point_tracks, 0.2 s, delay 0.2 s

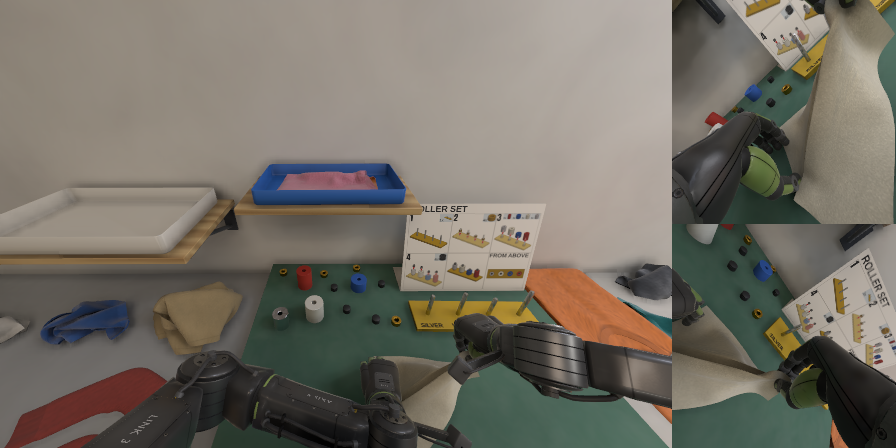R 276 275 482, 21 83 52, -14 -50 85, 0, tips 17 44 122, 21 58 126, 4 53 124, -13 49 122, -28 51 109. L 106 375 521, 1 75 67, -13 66 -74, 43, tips 16 -17 124, 21 -75 125, 4 -76 125, -12 -77 122, -28 -79 109. Base. Head 0 32. Camera 612, 0 -85 -52
0: (474.2, 320.6, 0.420)
1: (471.6, 360.6, 0.474)
2: (465.5, 351.1, 0.491)
3: (0.017, 0.044, 0.122)
4: (0.021, 0.058, 0.126)
5: (0.004, 0.053, 0.124)
6: (-0.013, 0.049, 0.122)
7: (-0.028, 0.051, 0.109)
10: (390.0, 373.7, 0.441)
11: (382.6, 408.4, 0.498)
12: (382.1, 374.5, 0.545)
13: (0.016, -0.017, 0.124)
14: (0.021, -0.075, 0.125)
15: (0.004, -0.076, 0.125)
16: (-0.012, -0.077, 0.122)
17: (-0.028, -0.079, 0.109)
base: (0.000, 0.000, 0.000)
head: (0.003, 0.550)

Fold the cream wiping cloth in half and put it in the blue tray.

0: (467.6, 317.4, 0.414)
1: (469.6, 358.1, 0.466)
2: (463.4, 348.5, 0.484)
3: (0.021, 0.080, 0.099)
4: (0.020, 0.032, 0.113)
5: (0.005, 0.042, 0.118)
7: (-0.027, 0.051, 0.109)
10: (389.2, 375.2, 0.442)
11: (381.6, 410.9, 0.497)
12: (381.2, 374.3, 0.548)
13: (0.013, -0.012, 0.125)
14: (0.021, -0.076, 0.125)
head: (0.006, 0.551)
